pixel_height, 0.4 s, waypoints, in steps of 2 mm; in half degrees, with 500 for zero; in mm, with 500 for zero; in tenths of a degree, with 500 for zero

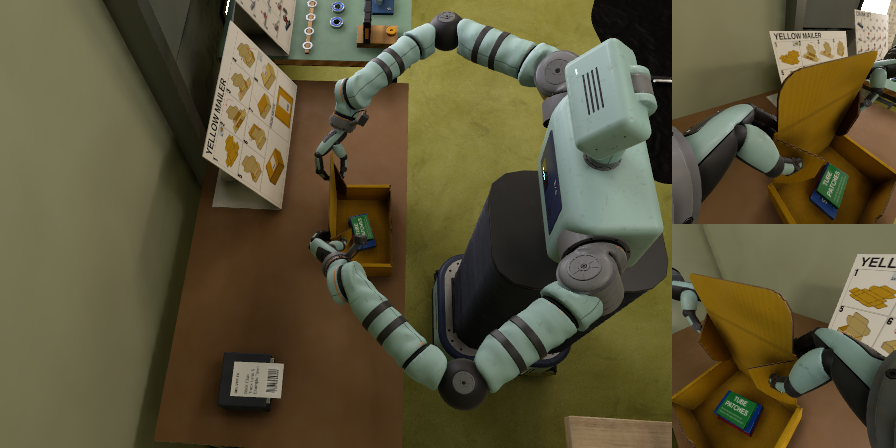R -48 1188 686, 26 69 -67, -96 11 -26, 14, tips 13 27 103, 17 54 104, 3 53 104. L -55 1186 525, 31 69 65, 94 -11 -33, 23, tips 11 -17 104, 18 -53 105, 3 -51 105. Base. Camera 2183, -4 90 43, 100 4 0

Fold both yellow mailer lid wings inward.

R334176498498507501486t501514496i500487497m500490497 L332236498502494501477t503474493i499518493m500512495 B500500500
